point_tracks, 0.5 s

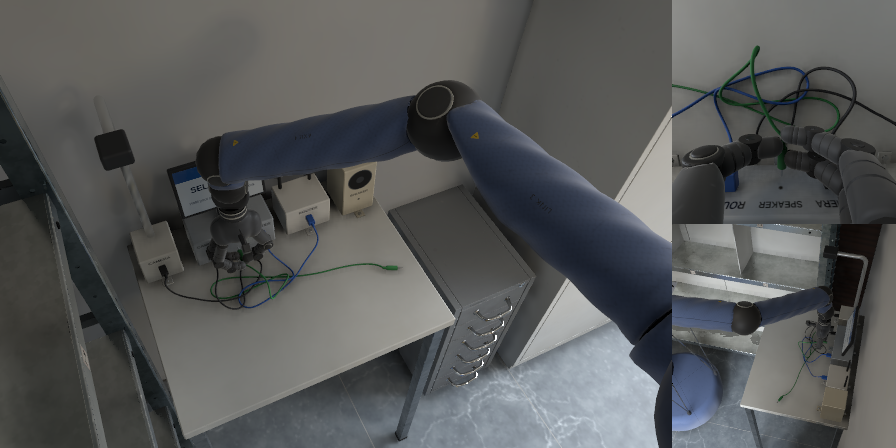R -219 88 1347, -2 63 78, -94 26 -24, 0, tips 0 -13 159, 15 6 162, -15 12 160. Base. Camera 1166, 2 -62 -78
0: (235.7, 228.6, 1.254)
1: (245.7, 259.4, 1.350)
2: (237.4, 261.8, 1.345)
3: (0.000, -0.013, 0.159)
4: (0.015, 0.006, 0.162)
5: (-0.015, 0.012, 0.160)
base: (0.000, 0.000, 0.000)

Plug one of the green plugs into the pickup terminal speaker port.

0: (234.8, 224.5, 1.263)
1: (244.8, 254.8, 1.359)
2: (236.6, 257.5, 1.354)
3: (0.000, -0.002, 0.152)
4: (0.015, -0.004, 0.155)
5: (-0.015, 0.003, 0.156)
